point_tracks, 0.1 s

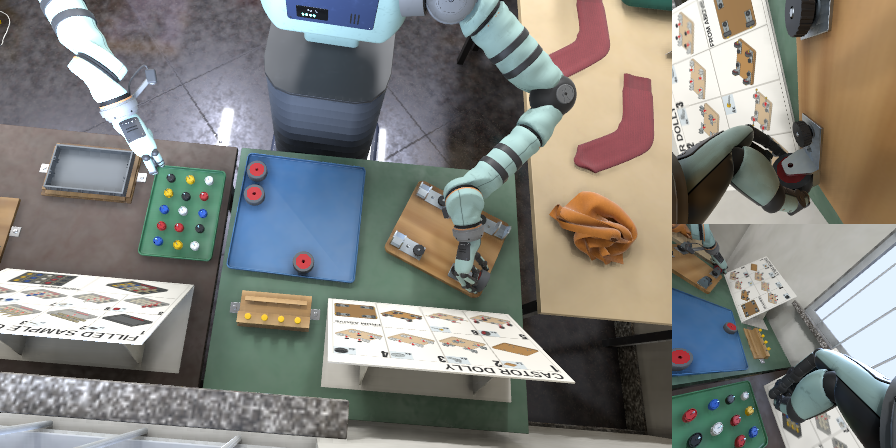R -354 -118 921, 1 46 89, 47 78 -41, 0, tips 9 36 102, 19 38 104, 3 42 106. L 327 126 1055, 63 58 51, 49 -81 31, 30, tips 12 -9 104, 13 -68 106, 5 -37 53. Base. Camera 1065, 6 -32 -94
0: (133.4, 124.5, 0.815)
1: (155.5, 160.2, 0.925)
2: (158.6, 167.5, 0.917)
3: (0.009, 0.036, 0.102)
4: (0.019, 0.038, 0.104)
5: (0.003, 0.042, 0.106)
10: (451.8, 249.4, 0.994)
11: (482.6, 269.0, 1.063)
12: (473.8, 287.8, 1.048)
13: (0.012, -0.009, 0.104)
14: (0.013, -0.068, 0.106)
15: (0.005, -0.037, 0.053)
base: (0.000, 0.000, 0.000)

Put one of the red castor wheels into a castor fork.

0: (133.3, 124.5, 0.815)
1: (155.5, 160.2, 0.925)
2: (158.6, 167.5, 0.917)
3: (0.009, 0.037, 0.102)
4: (0.018, 0.037, 0.104)
5: (0.003, 0.041, 0.105)
10: (452.0, 249.5, 0.993)
11: (483.0, 268.8, 1.063)
12: (473.9, 288.3, 1.047)
13: (0.012, -0.007, 0.104)
14: (0.013, -0.068, 0.105)
